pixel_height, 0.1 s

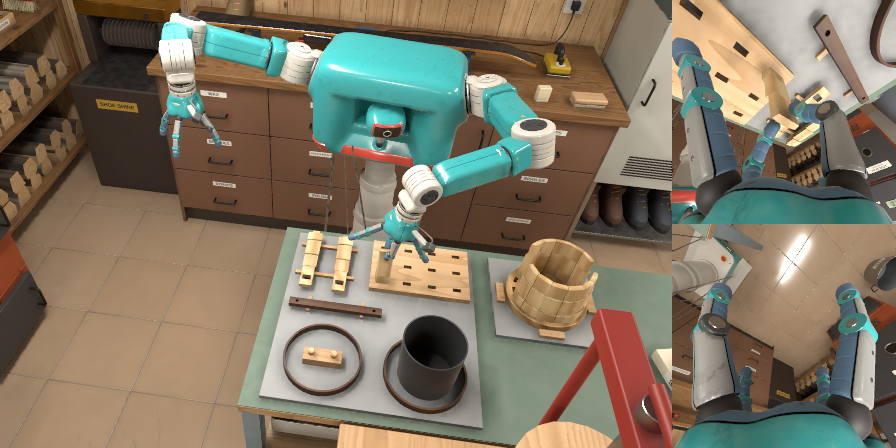R -319 770 1105, -1 100 1, -97 -1 26, 126, tips 0 -73 123, 72 0 123, 0 72 123, -72 0 123. L 170 922 888, -23 97 3, -13 0 -99, 18, tips 0 16 123, 93 0 111, 0 -15 122, -94 0 111. Base. Camera 1060, 3 69 73, 100 -5 0

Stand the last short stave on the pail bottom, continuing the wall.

L387250138500500500494t500496501i503500497m500503501r498500498
